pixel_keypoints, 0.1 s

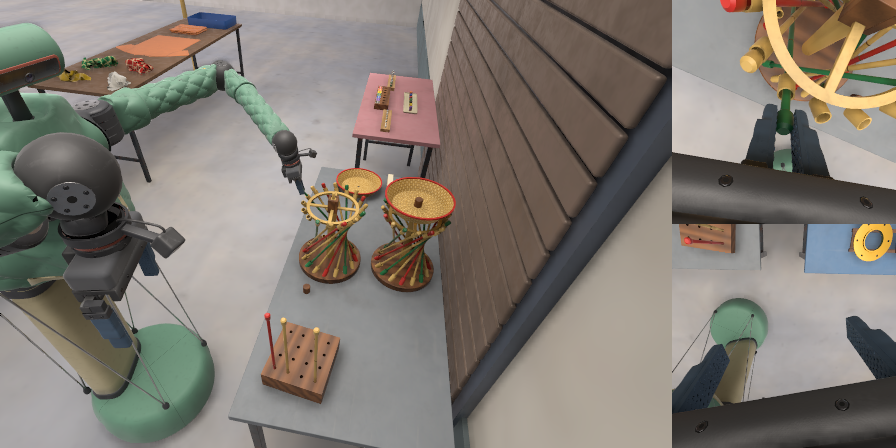R -281 109 494, -6 75 66, 8 66 -75, 110. L -135 -134 1372, 22 73 64, 5 65 -76, 15. Base. Camera 1868, 5 -75 -66

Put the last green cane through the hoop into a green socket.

R269522500 L459413507467453510467449503 B500500500
